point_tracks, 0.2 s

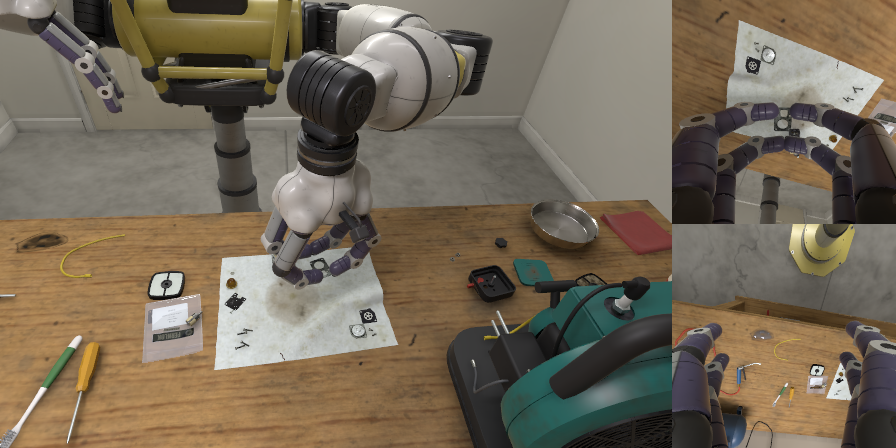R -546 -233 778, -5 73 68, 96 -16 25, 202, tips 29 -117 235, 29 116 235, -29 116 235, -29 -116 235. L -32 76 752, -8 71 70, -88 29 -39, 14, tips 30 20 211, 29 -20 211, -29 -9 210, -29 11 210. Camera 1561, 5 -73 -68
0: (15.3, 33.1, 0.697)
1: (-23.3, 104.8, 0.751)
2: (109.6, 94.5, 0.806)
3: (0.029, -0.117, 0.235)
4: (0.029, 0.116, 0.235)
5: (-0.029, 0.116, 0.235)
6: (-0.029, -0.116, 0.235)
10: (321.0, 217.3, 0.668)
11: (308.9, 267.8, 0.745)
12: (325.7, 261.7, 0.758)
13: (0.030, 0.020, 0.211)
14: (0.029, -0.020, 0.211)
15: (-0.029, -0.009, 0.210)
16: (-0.029, 0.011, 0.210)

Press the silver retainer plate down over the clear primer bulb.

0: (15.4, 33.4, 0.696)
1: (-23.3, 105.1, 0.751)
2: (109.7, 94.9, 0.806)
10: (295.2, 196.3, 0.697)
11: (289.9, 245.3, 0.778)
12: (299.4, 241.8, 0.786)
13: (0.029, 0.011, 0.206)
14: (0.029, -0.006, 0.204)
15: (-0.029, 0.003, 0.204)
16: (-0.029, -0.001, 0.204)
